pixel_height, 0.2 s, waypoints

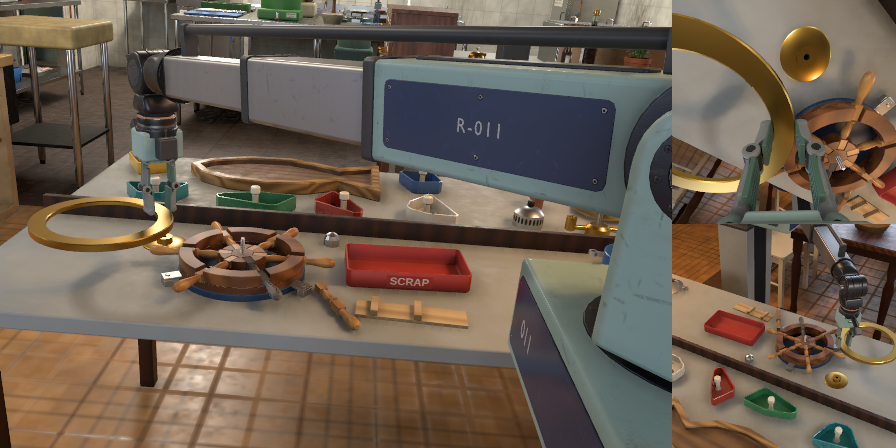R -286 388 1066, 1 100 0, 79 0 61, 26. Base. Camera 500, 2 36 93, 100 -7 0

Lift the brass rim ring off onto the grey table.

R124218082500500500484 B499500500
